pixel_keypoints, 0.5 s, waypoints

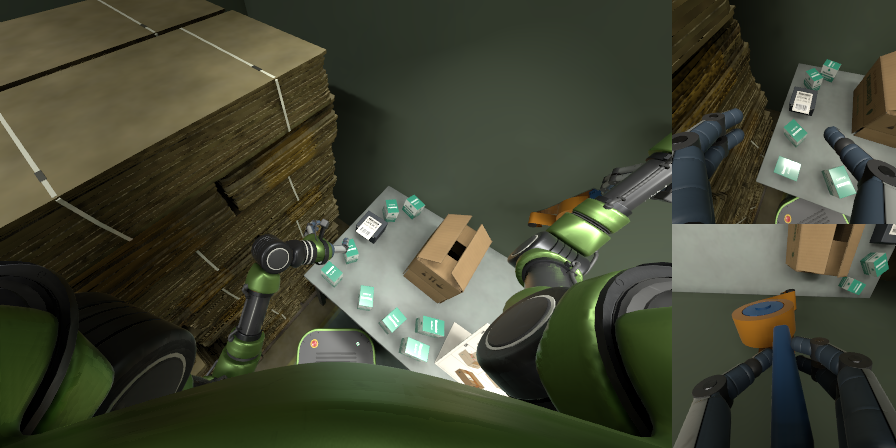R 729 -86 583, 4 23 97, -85 -50 16, 16, tips 0 -17 144, 12 15 145, -12 17 146. L -16 30 694, 29 -29 91, 89 44 -14, 85, tips 0 51 146, 12 -50 147, -12 -50 147. Base. Head 0 60. Camera 1041, 0 -50 -87

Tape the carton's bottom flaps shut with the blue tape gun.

R846420505783454507775449502t500522490i500481492m500483493 L483536498513525498480501499t500500500i500499500m500500500 B478390376
